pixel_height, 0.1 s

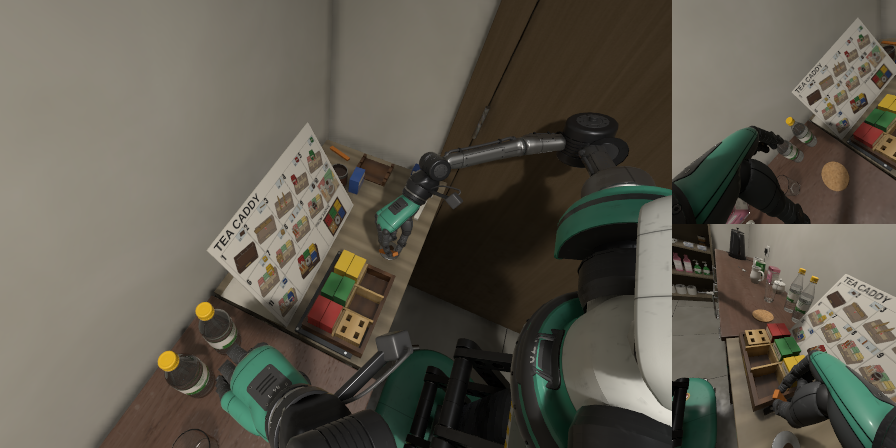R 171 726 427, 11 95 -30, -92 -1 -38, 2, tips 14 35 125, 16 59 126, 7 44 66, -10 42 58, -21 41 53. L -54 492 80, 0 100 0, 76 0 -65, 96, tips 15 12 123, 21 -106 124, 4 -106 125, -13 -107 122, -28 -104 102. Base. Camera 848, 3 82 57, 100 -4 0

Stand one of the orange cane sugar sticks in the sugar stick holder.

R389260133488486494498t501507498i501494498m500500500r500500501l501500501 L278386356 B500500500
